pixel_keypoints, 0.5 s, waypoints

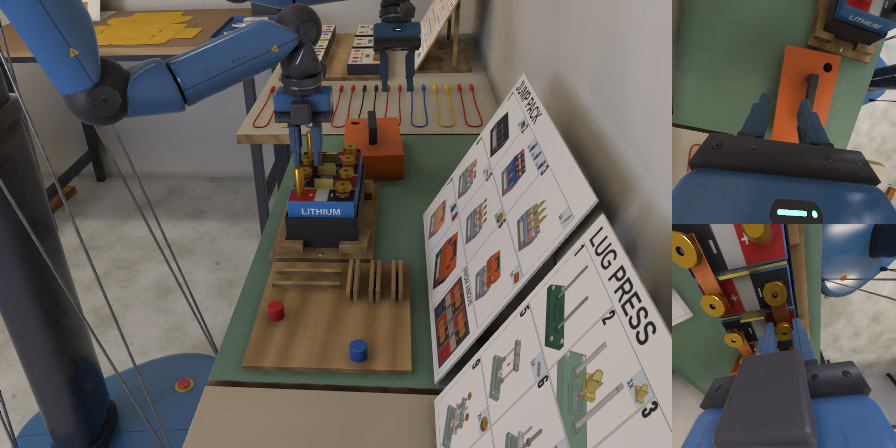R -50 -119 1098, 4 86 51, -99 -1 10, 25. L 127 -286 1280, 3 99 11, -100 2 4, 40. Base. Camera 570, -4 -86 -51

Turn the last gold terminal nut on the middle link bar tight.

R466300499486398498456398500 L559204500 B500500500
